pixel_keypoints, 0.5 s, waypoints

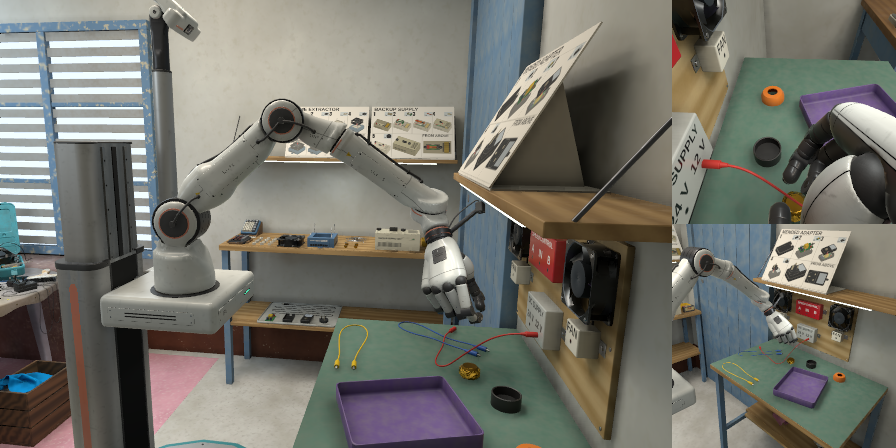R 327 209 1026, 51 86 8, -39 32 -87, 11, tips 24 43 155, 25 90 156, 9 61 105, -14 57 94, -31 55 84. Base. Camera 1297, 1 -98 -18

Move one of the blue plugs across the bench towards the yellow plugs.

R611578614634638598628648602t499499500i500500501m500500499r500500500l500500500 B500500500
